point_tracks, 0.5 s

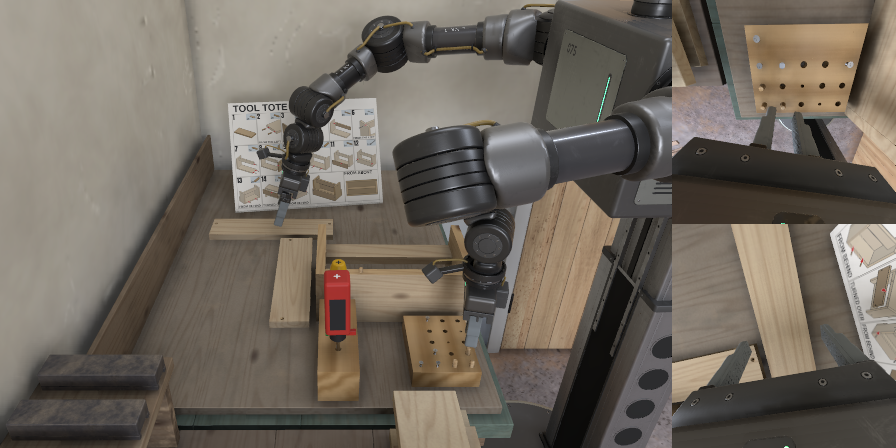R -142 -34 1355, -31 82 48, 0 -51 86, 98. L 240 194 934, -1 86 51, 23 -50 84, 23. Base. Camera 741, 1 -86 -51
0: (292.5, 169.2, 1.297)
1: (277.7, 221.3, 1.305)
2: (281.8, 199.0, 1.406)
10: (480.7, 278.1, 0.873)
11: (470.8, 324.7, 0.952)
12: (470.3, 341.0, 0.916)
base: (0.000, 0.000, 0.000)

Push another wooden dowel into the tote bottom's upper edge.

0: (292.4, 169.2, 1.297)
1: (277.7, 221.3, 1.305)
2: (281.8, 199.0, 1.406)
10: (477.4, 292.8, 0.886)
11: (467.9, 337.5, 0.965)
12: (467.4, 354.1, 0.929)
